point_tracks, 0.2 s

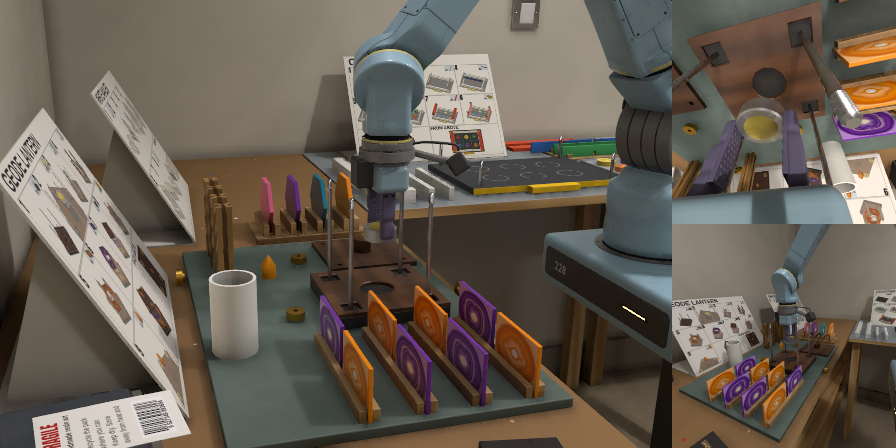R 63 6 952, 0 96 29, 26 28 -92, 41. Base. Camera 406, 0 -96 -29
0: (386.1, 135.1, 0.918)
1: (376.9, 221.0, 0.980)
2: (392.1, 234.4, 0.924)
base: (0.000, 0.000, 0.000)

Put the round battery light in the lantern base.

0: (384.3, 161.9, 0.928)
1: (376.3, 246.2, 0.987)
2: (388.9, 258.6, 0.939)
